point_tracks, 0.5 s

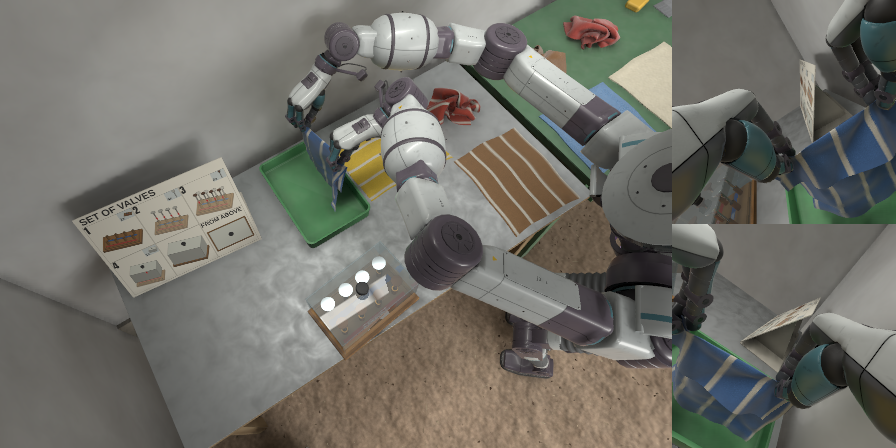R -92 -289 1286, -12 55 83, -79 45 -42, 0, tips 21 47 153, 26 66 155, 6 62 155. L 5 -171 1223, -29 56 78, 83 -26 49, 0, tips 20 -49 154, 31 -64 156, 6 -62 154. Base. Camera 1268, -6 -42 -91
0: (306.4, 90.8, 1.187)
1: (306.3, 122.3, 1.290)
2: (300.7, 124.8, 1.282)
3: (0.021, 0.047, 0.153)
4: (0.026, 0.066, 0.155)
5: (0.006, 0.062, 0.155)
10: (350.5, 129.6, 1.129)
11: (339.9, 160.3, 1.228)
12: (333.9, 161.7, 1.218)
13: (0.020, -0.049, 0.154)
14: (0.031, -0.064, 0.156)
15: (0.006, -0.062, 0.154)
base: (0.000, 0.000, 0.000)

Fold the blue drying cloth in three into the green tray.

0: (307.6, 93.6, 1.199)
1: (307.7, 124.5, 1.303)
2: (302.1, 127.1, 1.295)
3: (0.025, 0.078, 0.140)
4: (0.029, 0.045, 0.145)
5: (0.007, 0.051, 0.149)
10: (350.7, 132.7, 1.143)
11: (340.4, 163.1, 1.241)
12: (334.5, 164.4, 1.231)
13: (0.025, -0.080, 0.140)
14: (0.028, -0.041, 0.145)
15: (0.007, -0.053, 0.149)
